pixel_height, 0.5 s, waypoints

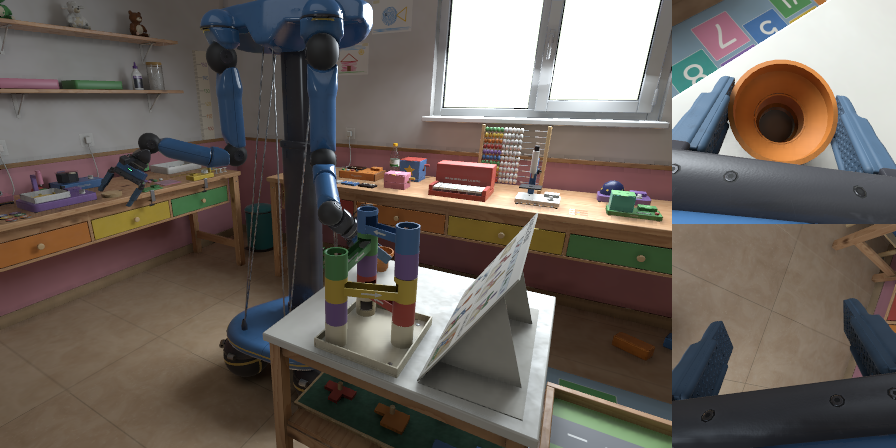R -789 339 1340, -51 79 -34, -83 -56 -5, 94. L 146 485 1152, 74 65 15, 20 0 -98, 79. Base. Camera 543, 0 32 95, 100 0 0

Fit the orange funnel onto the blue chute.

R115195204 L391219206502531500490 B500500500
